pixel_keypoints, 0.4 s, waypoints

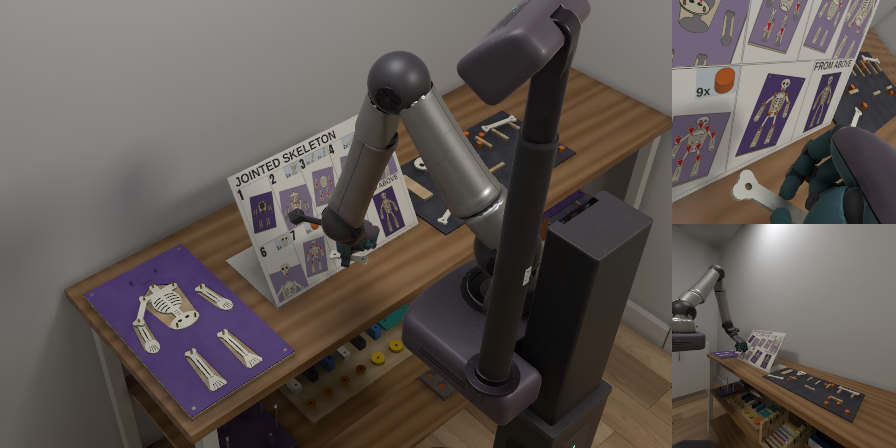R 31 73 1836, 0 74 67, 30 -64 71, 2, tips 18 34 107, 19 56 109, 6 45 63, -10 42 56, -22 41 51. Base. Camera 1364, 0 -75 -66

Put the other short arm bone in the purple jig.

R439531462441599464443590462t500505498i501493496m500499501r500499501l500500500 B500500500
